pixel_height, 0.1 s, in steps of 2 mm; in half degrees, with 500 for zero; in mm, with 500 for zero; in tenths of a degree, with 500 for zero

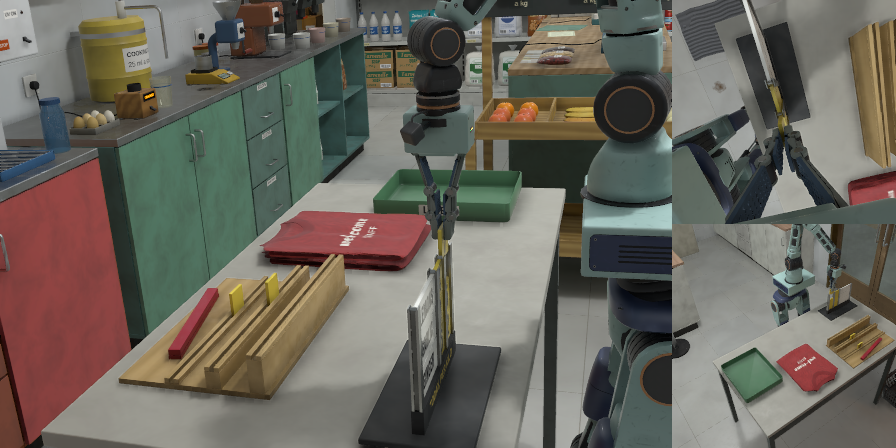R 133 432 1193, 1 100 1, -95 0 32, 5. Base. Camera 1498, -2 33 94, 100 7 0

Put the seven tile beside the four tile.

R442238522500500500495
